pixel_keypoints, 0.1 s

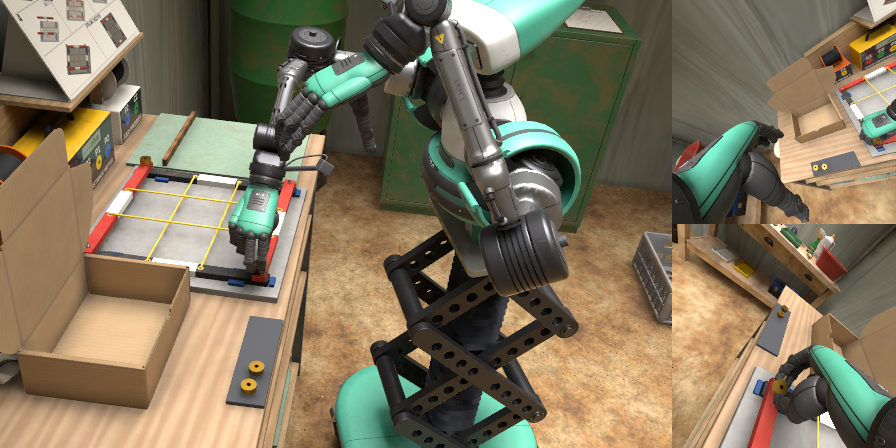R -137 68 1292, -10 83 55, -21 53 -82, 15, tips 14 33 123, 24 63 126, 6 62 124, -10 40 62, -21 39 56. L -12 -106 945, -9 83 55, 98 -2 20, 96, tips 15 12 123, 21 -106 124, 4 -106 125, -13 -107 122, -28 -104 102. Base. Camera 1701, 9 -83 -55

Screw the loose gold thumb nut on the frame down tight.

R427472499428551494421558505t504519493i498487495m500493496r500500497l500500499 L498253500 B500500500
